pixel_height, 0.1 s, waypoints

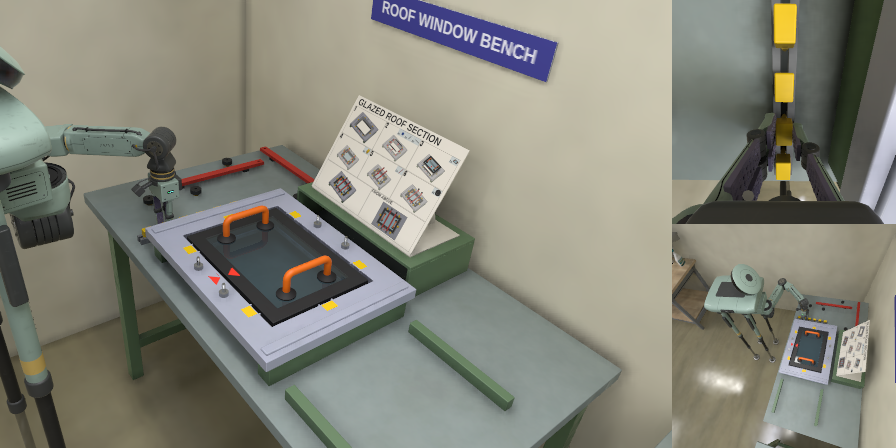R -401 913 1394, 0 100 1, 63 0 -77, 19. Base. Camera 953, 5 53 85, 100 -8 0

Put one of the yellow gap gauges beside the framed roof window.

R166222040500500500492 B500500500
